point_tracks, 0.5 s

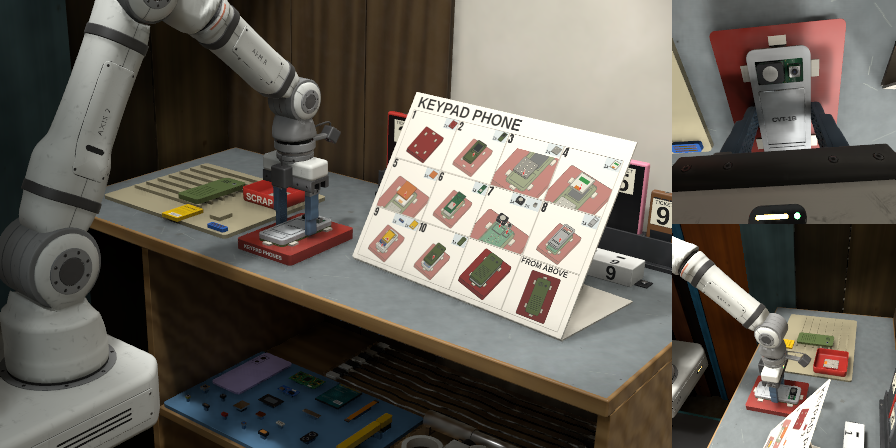R -70 -1 1783, 0 93 36, 77 23 -59, 57. Camera 665, 1 -94 -35
0: (294.2, 156.2, 1.740)
1: (278.7, 217.2, 1.806)
2: (311.8, 227.2, 1.760)

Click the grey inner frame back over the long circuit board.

0: (294.3, 156.3, 1.740)
1: (275.6, 216.3, 1.810)
2: (315.2, 228.4, 1.756)
